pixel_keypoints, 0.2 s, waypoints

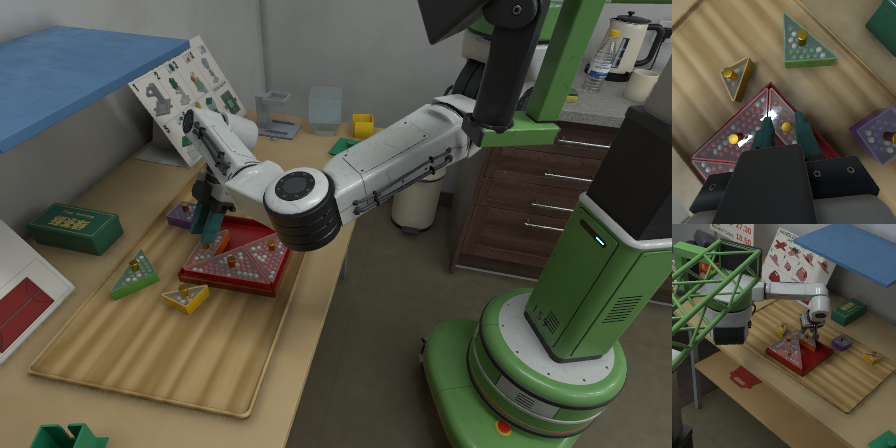R -288 19 882, -38 89 25, -73 -45 51, 31. Base. Camera 667, 4 -78 -63

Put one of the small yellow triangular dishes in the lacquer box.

R381433449369522448354500459 B500500500
